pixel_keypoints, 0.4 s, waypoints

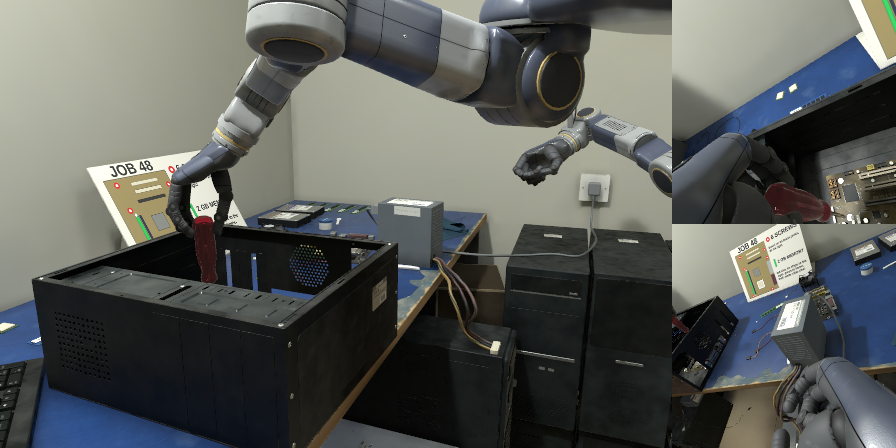R 467 -108 1235, -30 67 -67, -86 12 50, 7, tips 17 31 106, 18 63 108, 6 44 74, -10 40 66, -21 39 59. L -207 5 842, 5 98 18, 99 -3 -10, 23, tips 15 -30 124, 22 -67 125, 4 -68 125, -13 -62 121, -28 -65 109. Base. Camera 411, -2 -97 -24

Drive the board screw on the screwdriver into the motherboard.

R700385500704428501692431500i499501500m500500500r500500500l500500500 L358391495377501513361507487t505463481i499521493m501516493r500500500l500499500 B500500500
